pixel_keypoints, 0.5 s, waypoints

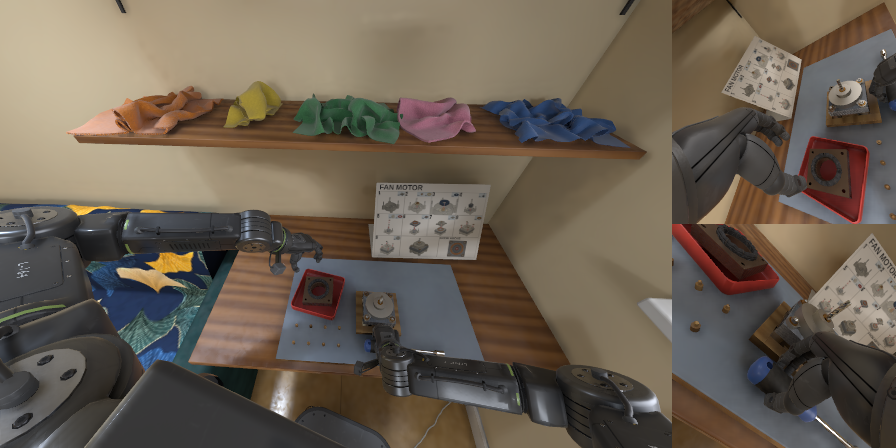R 121 351 651, 0 70 71, 7 -71 70, 29, tips 13 16 105, 20 57 106, 5 58 105, -8 35 51, -18 34 46. L -78 107 607, 0 71 71, -81 41 -41, 49, tips 13 -8 104, 20 -70 106, 5 -70 105, -8 -34 55, -18 -33 50. Base. Camera 753, 0 -70 -71

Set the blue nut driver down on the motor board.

R547656500541695495540663505t500494500i500508500m500506500r500500500l500500500 L466512500458567497482547503i500500500m500500500r500500500l500500500 B500500500
